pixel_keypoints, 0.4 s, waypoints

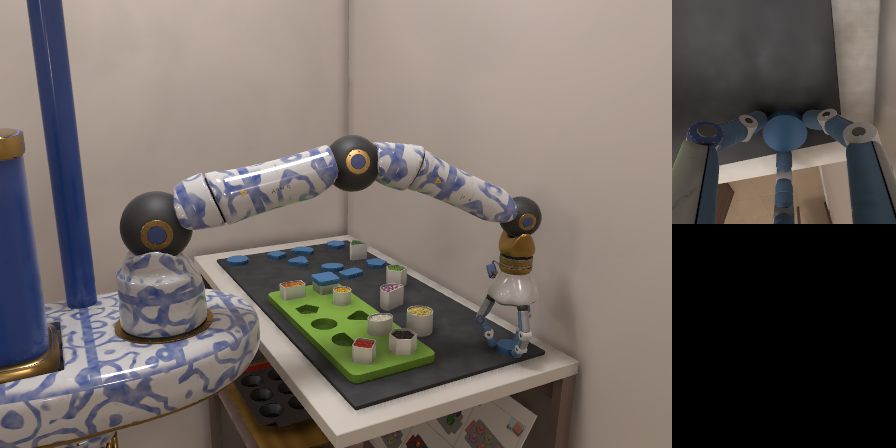R 334 229 1118, 0 96 27, 95 9 -30, 44, tips 0 -28 147, 26 15 148, -27 16 147. Base. Camera 542, 0 -96 -27

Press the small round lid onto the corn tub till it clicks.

R674583499656668497681673502t500519492i477487488m523487489 B500500500
